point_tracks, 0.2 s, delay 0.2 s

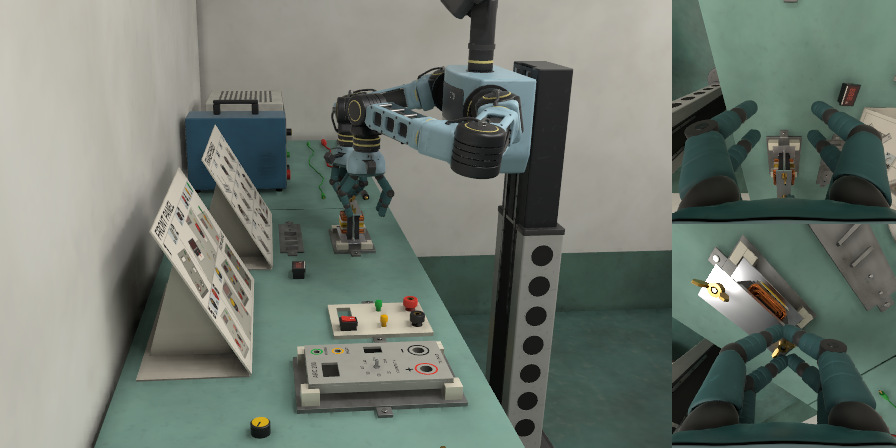R 32 -75 1899, -1 95 31, -77 -21 60, 0, tips 19 -6 131, 19 5 131, -19 9 130, -19 -2 128. L 64 -34 1627, -1 95 31, -100 2 -9, 55, tips 19 36 131, 19 -35 131, -19 -35 131, -19 36 131. Base. Camera 635, 1 -95 -31
0: (348.3, 148.8, 1.861)
1: (350.4, 194.9, 1.893)
2: (344.4, 193.4, 1.905)
3: (0.019, -0.006, 0.131)
4: (0.019, 0.005, 0.131)
5: (-0.019, 0.009, 0.130)
6: (-0.019, -0.002, 0.128)
10: (365.2, 154.8, 1.589)
11: (347.0, 207.9, 1.623)
12: (380.6, 207.4, 1.630)
13: (0.019, 0.036, 0.131)
14: (0.019, -0.035, 0.131)
15: (-0.019, -0.035, 0.131)
16: (-0.019, 0.036, 0.131)
base: (0.000, 0.000, 0.000)

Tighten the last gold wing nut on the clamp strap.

0: (347.6, 148.8, 1.863)
1: (347.9, 195.2, 1.892)
2: (345.6, 193.1, 1.910)
3: (0.019, 0.003, 0.126)
4: (0.019, -0.009, 0.124)
5: (-0.019, 0.000, 0.125)
6: (-0.019, 0.005, 0.125)
10: (365.2, 154.8, 1.589)
11: (346.8, 208.0, 1.623)
12: (380.8, 207.5, 1.630)
14: (0.019, -0.036, 0.131)
15: (-0.019, -0.036, 0.131)
